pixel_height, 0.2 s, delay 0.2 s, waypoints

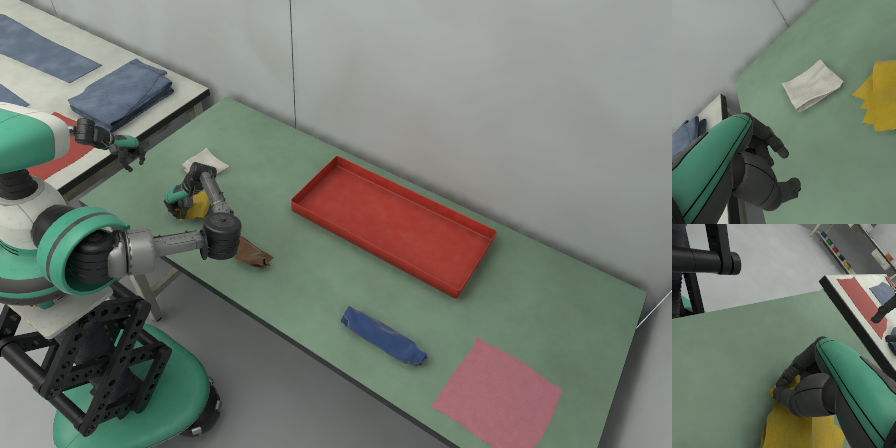R -475 1257 1115, 1 100 1, -99 1 12, 0, tips 15 44 124, 16 57 125, 7 45 63, -10 43 56, -22 42 51. L -639 1169 1259, 0 100 -1, -61 -1 -79, 16, tips 15 -25 124, 15 -68 125, 6 -43 74, -10 -40 66, -21 -39 59. Base. Camera 1274, 2 76 65, 100 -3 0

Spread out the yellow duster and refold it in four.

R182207051500500500500t501517493i503483493m500500500r500500500l501499501 L135164105500500500501t500501500i500500500m500500500r500500500l500500500 B501500500
